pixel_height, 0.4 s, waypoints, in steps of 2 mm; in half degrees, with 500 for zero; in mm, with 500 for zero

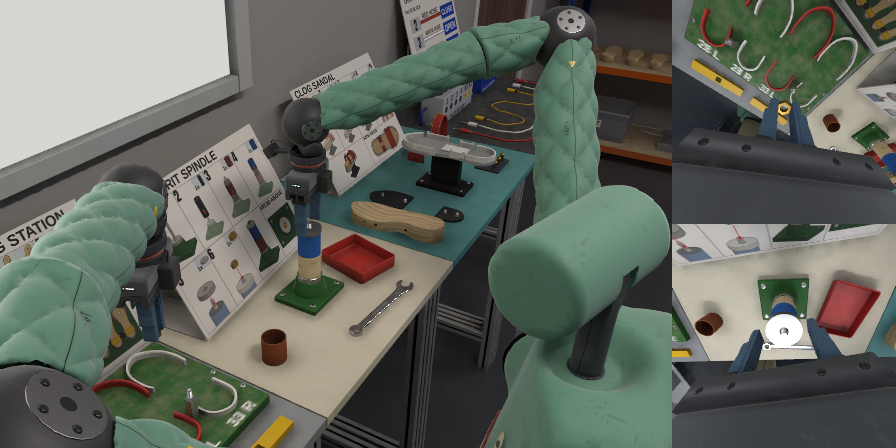R -49 656 1137, 0 100 0, 33 0 94, 62. L -254 605 747, 0 100 0, 9 0 100, 16. Camera 1681, 0 50 86, 100 -1 0

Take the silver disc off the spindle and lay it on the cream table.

R308224509500500500503 L153326538500500500493
